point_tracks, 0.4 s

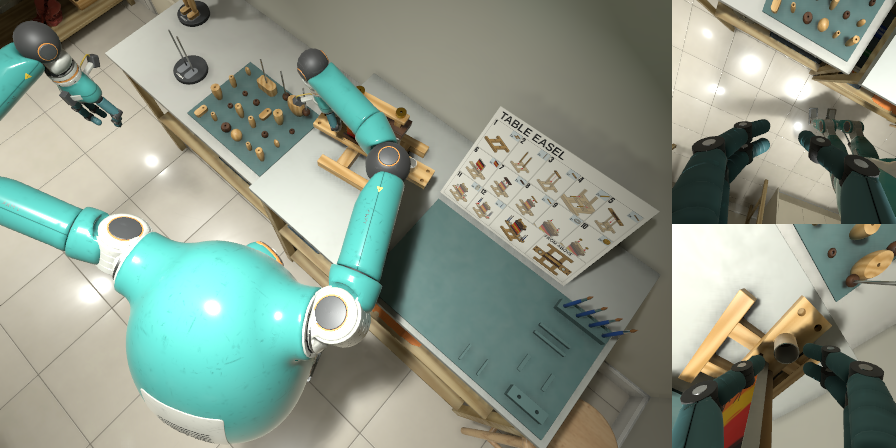R -7 -301 1142, 19 26 95, -20 -93 30, 41, tips 0 -29 145, 12 28 146, -12 29 146. L -546 -251 964, 2 36 93, 95 30 -13, 30, tips 0 25 146, 12 -23 147, -12 -23 147. Base. Camera 1102, -2 -36 -93
0: (323.1, 92.7, 1.028)
1: (334.7, 125.9, 1.133)
2: (330.4, 107.4, 1.151)
3: (0.000, -0.029, 0.145)
4: (0.012, 0.028, 0.146)
5: (-0.012, 0.029, 0.146)
10: (75.2, 83.8, 0.852)
11: (115.6, 120.8, 0.961)
12: (97.2, 115.2, 0.968)
13: (0.000, 0.025, 0.146)
14: (0.012, -0.023, 0.147)
15: (-0.012, -0.023, 0.147)
base: (0.000, 0.000, 0.000)

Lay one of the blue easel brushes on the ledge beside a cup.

0: (324.7, 112.3, 0.998)
1: (335.4, 142.0, 1.108)
2: (330.8, 121.9, 1.121)
4: (0.012, 0.029, 0.146)
10: (75.4, 83.8, 0.853)
11: (115.7, 120.8, 0.961)
12: (97.4, 115.2, 0.968)
